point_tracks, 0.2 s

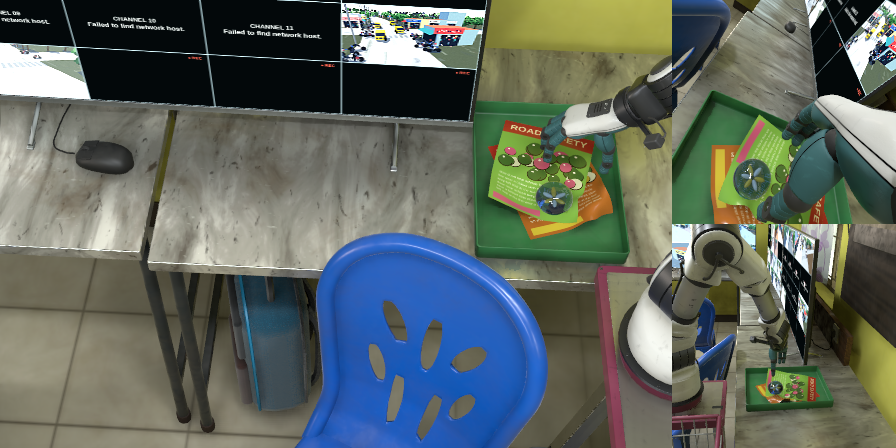R 405 -107 1754, 1 59 81, -95 -25 19, 79, tips 15 0 124, 21 94 126, 4 94 126, -12 94 121. Camera 1490, 0 -59 -81
0: (589.0, 111.4, 1.657)
1: (604.7, 166.6, 1.745)
2: (546.3, 152.4, 1.764)
3: (0.015, 0.000, 0.124)
4: (0.021, 0.094, 0.126)
5: (0.004, 0.094, 0.126)
6: (-0.012, 0.094, 0.121)

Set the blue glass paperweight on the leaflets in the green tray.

0: (611.6, 95.2, 1.628)
1: (626.3, 152.4, 1.715)
2: (566.8, 138.2, 1.734)
